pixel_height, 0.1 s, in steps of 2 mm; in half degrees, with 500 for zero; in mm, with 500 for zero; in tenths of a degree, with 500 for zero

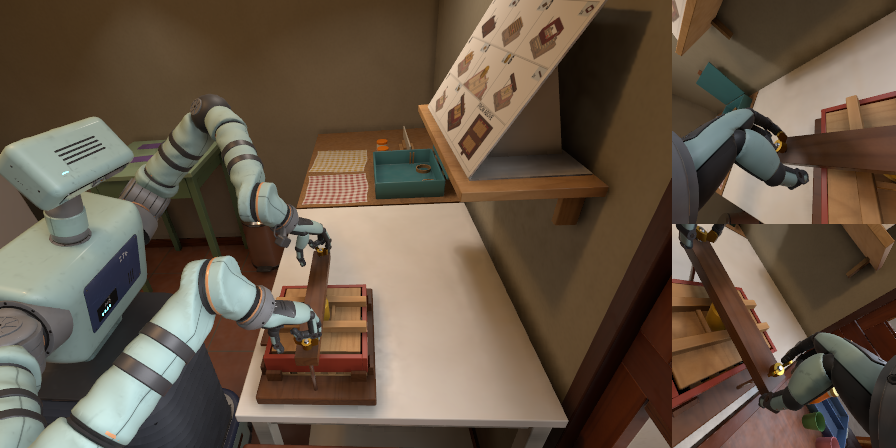R -105 497 396, 0 100 0, 96 0 29, 34, tips 13 7 105, 13 70 105, 5 36 62. L -89 499 634, 0 100 0, -81 0 -59, 36, tips 12 -7 105, 12 -75 106, 5 -37 62. Base. Camera 1455, -4 55 84, 100 8 0

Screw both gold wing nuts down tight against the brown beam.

R297351478500481500501t500500500i499502500m500500500 L308256478500516500498t500500500i501504500m500501500 B500500500
